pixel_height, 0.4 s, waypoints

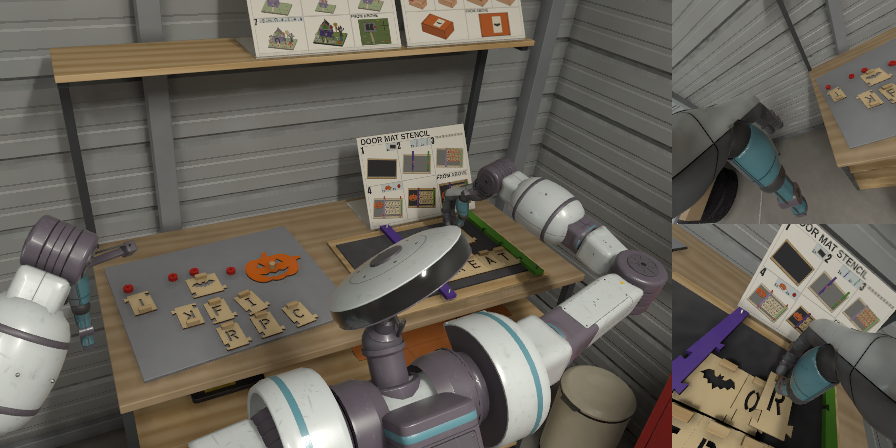R 416 932 1530, 0 100 -1, -42 1 91, 6, tips 21 46 153, 30 72 154, 6 73 154. L -430 718 796, -1 100 0, 66 0 -75, 119, tips 21 14 152, 30 -130 154, 6 -130 154. Base. Camera 1021, 3 53 85, 100 -6 0

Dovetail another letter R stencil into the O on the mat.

R459232055501501499494t503525490i499483494m501491496 L071318304 B500500500
